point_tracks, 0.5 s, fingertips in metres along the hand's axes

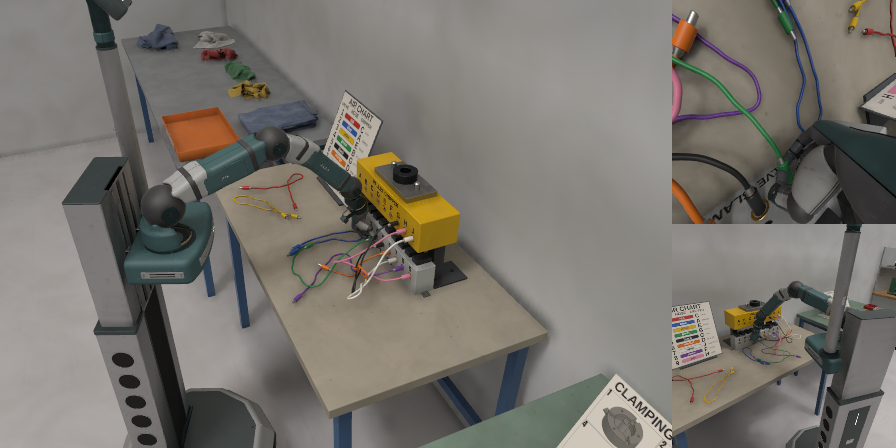R 130 60 2040, 64 75 15, -34 10 93, 2, tips 18 35 105, 18 57 107, 7 45 62. Base. Camera 2060, -1 -83 -56
0: (350.5, 214.1, 2.021)
1: (374.0, 240.1, 2.030)
2: (371.5, 240.5, 2.050)
3 thumb: (0.018, 0.035, 0.105)
4 index: (0.018, 0.057, 0.107)
5 middle: (0.007, 0.045, 0.062)
base: (0.000, 0.000, 0.000)

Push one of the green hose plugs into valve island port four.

0: (355.3, 212.0, 2.025)
1: (378.7, 237.9, 2.034)
2: (376.3, 238.3, 2.053)
3 thumb: (0.021, 0.054, 0.094)
4 index: (0.023, 0.038, 0.094)
